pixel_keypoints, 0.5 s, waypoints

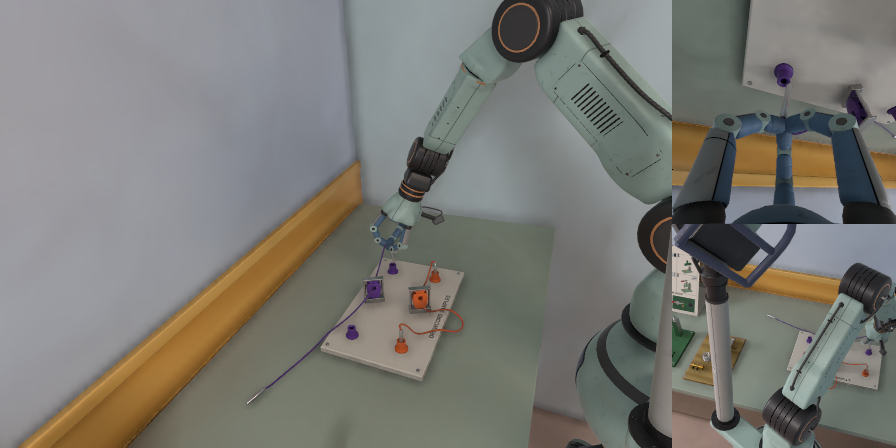R 126 56 1078, -31 82 49, -56 26 -79, 0, tips 0 -6 133, 7 4 133, -6 4 133. Base. Camera 1460, -10 -88 -47

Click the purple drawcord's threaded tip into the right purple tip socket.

R567479508552536510547541505t500514489i482488483m517489483 B500500500
